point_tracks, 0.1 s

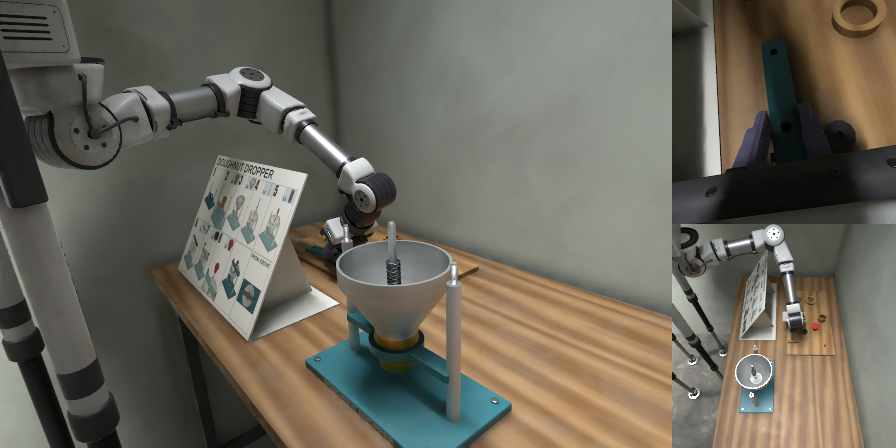R -4 63 960, -34 54 77, 82 -24 53, 30. Base. Camera 399, -8 -95 -31
0: (352.8, 222.0, 0.868)
1: (324.2, 253.4, 0.947)
2: (341.9, 247.5, 0.973)
base: (0.000, 0.000, 0.000)

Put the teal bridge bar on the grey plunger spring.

0: (352.2, 203.0, 0.854)
1: (328.9, 234.8, 0.941)
2: (336.1, 232.6, 0.952)
